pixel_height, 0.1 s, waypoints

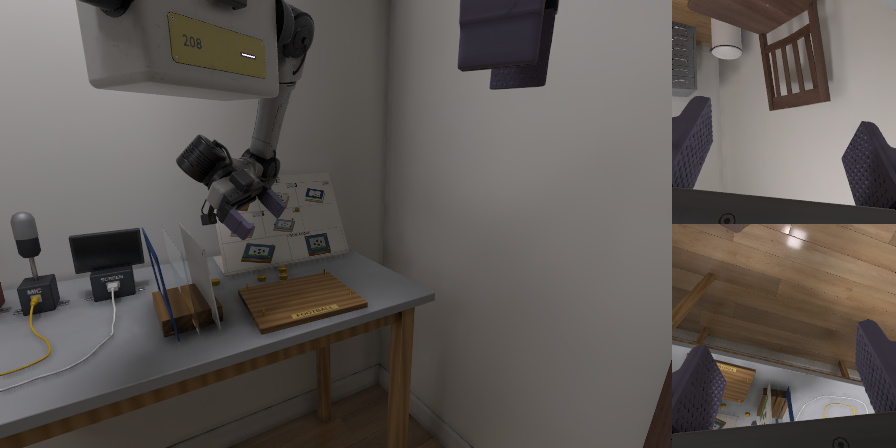R 114 -47 249, 0 100 0, -53 0 -85, 94. L -147 160 676, 71 66 -25, 48 -20 85, 94. Base. Camera 398, 0 25 97, 100 0 0

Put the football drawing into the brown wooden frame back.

R509060444500500500500 L218210247508526517500
